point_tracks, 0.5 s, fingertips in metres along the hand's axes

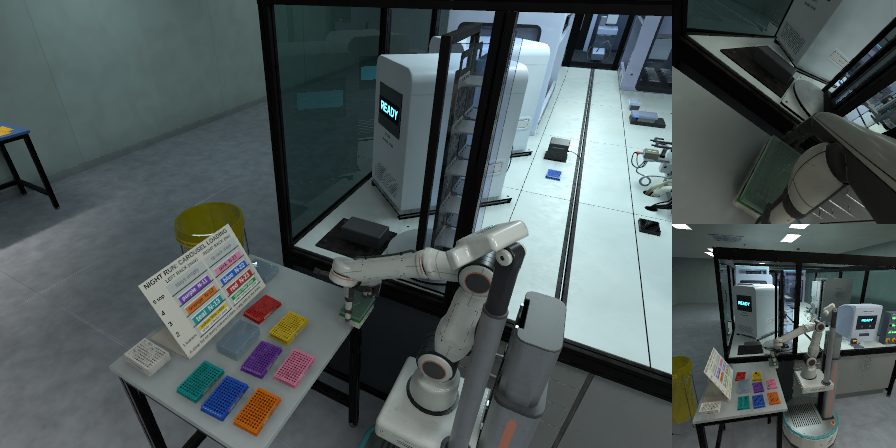R 82 293 1485, 2 84 54, 50 -48 72, 133, tips 21 -11 177, 34 143 179, 9 144 178, -14 59 84, -31 58 76. Base. Camera 1094, -1 -85 -53
0: (357.1, 277.1, 1.420)
1: (347.2, 315.1, 1.430)
2: (365.9, 289.4, 1.541)
3 thumb: (0.021, -0.011, 0.177)
4 index: (0.034, 0.143, 0.179)
5 middle: (0.009, 0.144, 0.178)
6 ring: (-0.014, 0.059, 0.084)
7 little: (-0.031, 0.058, 0.076)
base: (0.000, 0.000, 0.000)

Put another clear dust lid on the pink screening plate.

0: (350.1, 268.0, 1.420)
1: (342.0, 307.1, 1.425)
2: (357.7, 280.4, 1.544)
3 thumb: (0.021, -0.014, 0.176)
4 index: (0.034, 0.146, 0.178)
5 middle: (0.009, 0.148, 0.178)
6 ring: (-0.014, 0.059, 0.089)
7 little: (-0.031, 0.058, 0.081)
